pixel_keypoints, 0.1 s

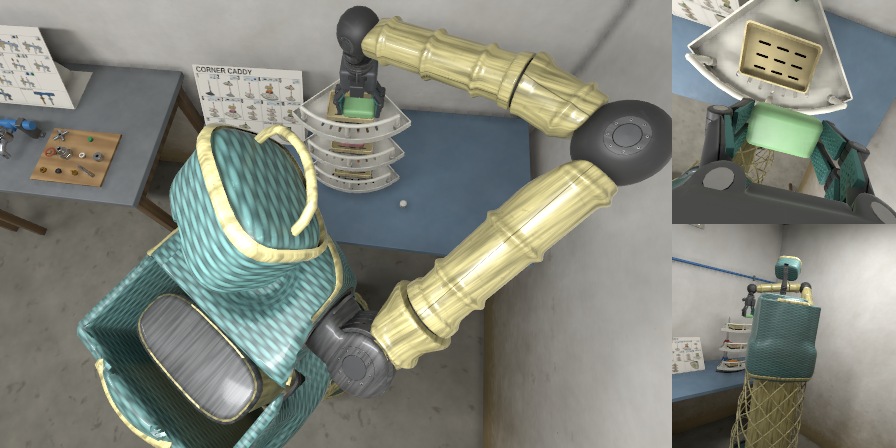R 60 -301 925, 7 31 95, 99 11 -11, 82. Base. Camera 1297, -6 -35 -94

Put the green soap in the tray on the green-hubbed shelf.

R517257534501304529535308531 B500500500
